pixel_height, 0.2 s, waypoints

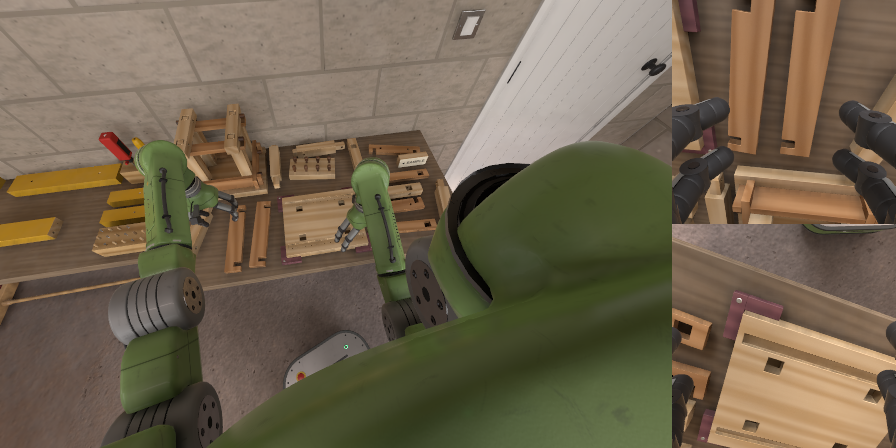R 77 663 359, 0 100 0, -86 0 -51, 126, tips 18 -74 147, 18 74 147, -18 74 147, -18 -74 147. L -353 628 399, 6 99 10, -98 8 -20, 70, tips 18 43 147, 18 -43 147, -18 -43 147, -18 43 147. Base. Head -31 59. Camera 835, 0 86 51, 100 0 0

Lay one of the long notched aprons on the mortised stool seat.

R360232172500500500500 L211220207489502506500t500500500i500500500m500500500r500500500
